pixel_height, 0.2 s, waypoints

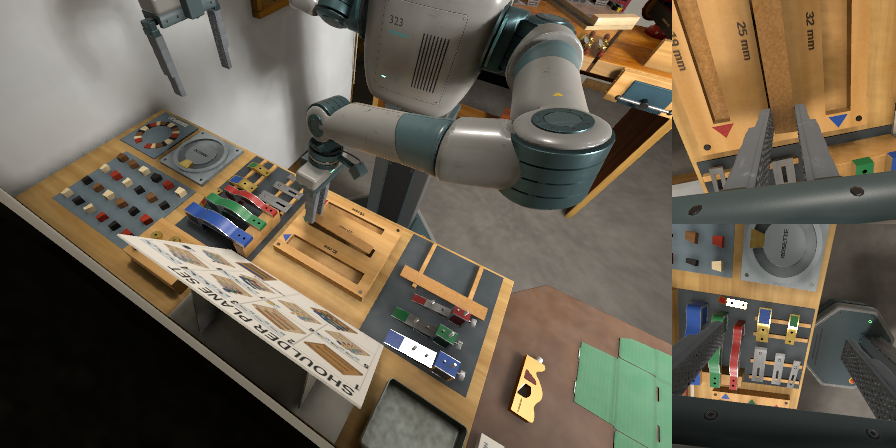R -283 361 660, 0 100 0, 53 0 85, 128. L -35 587 451, -14 99 -7, -51 -13 -85, 24. Base. Camera 649, 3 81 58, 100 -3 0

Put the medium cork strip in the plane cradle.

R202074288500500500500 L314216048500500500476 B500500500
